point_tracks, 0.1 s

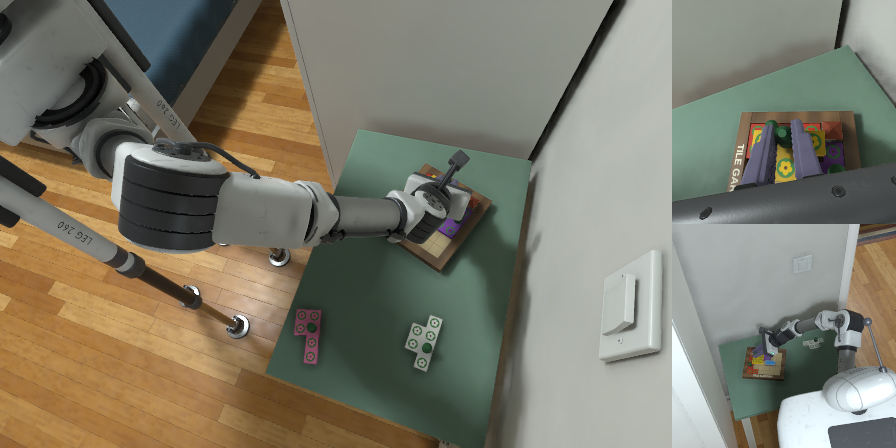R 225 -83 787, 43 -32 84, 88 37 -31, 16. Camera 1577, -13 -42 -90
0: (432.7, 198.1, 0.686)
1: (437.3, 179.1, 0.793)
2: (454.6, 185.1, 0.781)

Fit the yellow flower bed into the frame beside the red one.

0: (432.6, 199.4, 0.689)
1: (440.9, 181.5, 0.793)
2: (450.5, 184.8, 0.787)
